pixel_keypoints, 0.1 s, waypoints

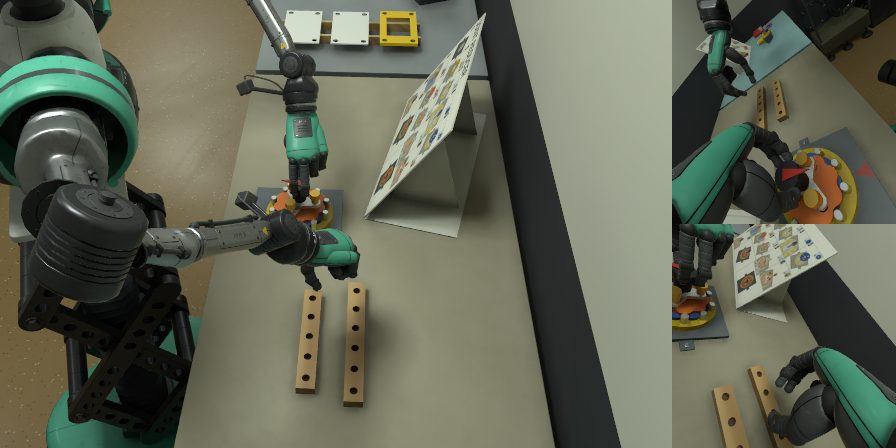R -13 89 1200, 2 69 73, 79 -46 41, 30, tips 15 24 124, 23 69 125, 6 70 125, -10 40 66, -22 39 60. L -73 -82 1399, -1 72 69, -13 -69 71, 32, tips 15 -24 124, 24 -70 125, 6 -71 125, -10 -43 56, -22 -42 51. Base. Camera 1051, 0 -70 -72

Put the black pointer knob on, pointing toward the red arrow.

R489505500480587501502568499t500501500i501499500m500498500r500500500l501501500 L460362500460427497463445504t502480494i498510498m500509497r500500500l501501501 B500500500
